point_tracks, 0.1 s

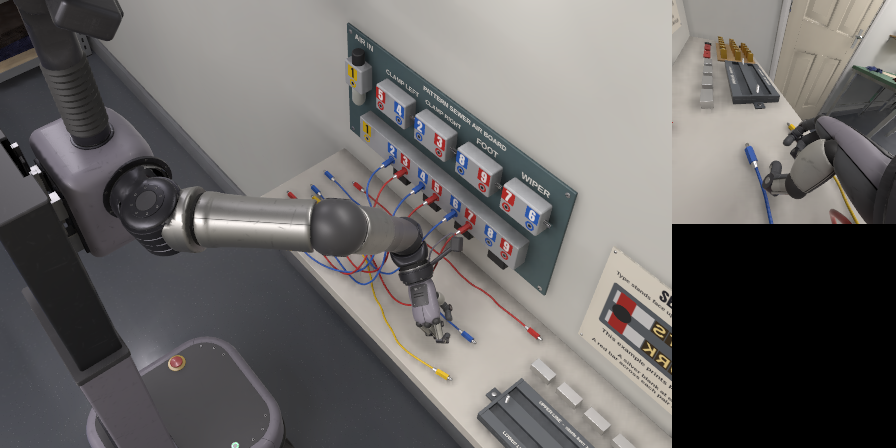R 214 198 1428, 55 60 58, -18 77 -62, 15, tips 14 20 90, 14 59 92, 5 36 62, -8 33 55. Base. Camera 1269, -4 -63 -77
0: (417.4, 293.4, 1.359)
1: (449.5, 320.1, 1.439)
2: (447.8, 336.1, 1.418)
3: (0.014, 0.020, 0.090)
4: (0.014, 0.059, 0.092)
5: (0.005, 0.036, 0.062)
6: (-0.008, 0.033, 0.055)
base: (0.000, 0.000, 0.000)

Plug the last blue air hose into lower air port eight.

0: (417.6, 293.4, 1.360)
1: (449.8, 321.2, 1.439)
2: (447.5, 337.3, 1.417)
3: (0.014, 0.020, 0.091)
4: (0.014, 0.060, 0.092)
6: (-0.008, 0.033, 0.056)
